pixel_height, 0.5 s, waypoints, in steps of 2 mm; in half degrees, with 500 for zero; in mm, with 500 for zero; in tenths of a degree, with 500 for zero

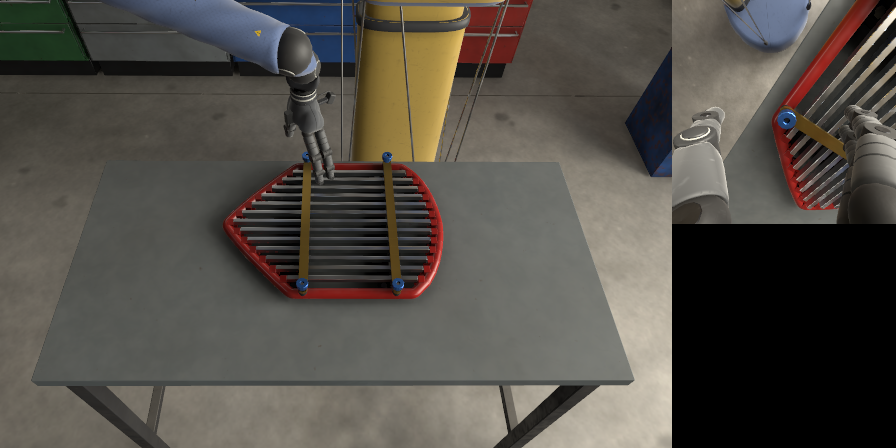R -65 961 922, 0 100 0, 53 0 -85, 152, tips 0 -92 177, 15 90 178, -15 90 178. Base. Camera 1881, 1 81 59, 100 -1 0

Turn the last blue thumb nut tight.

R305140483t500500500i500500500m500500500 B500500500
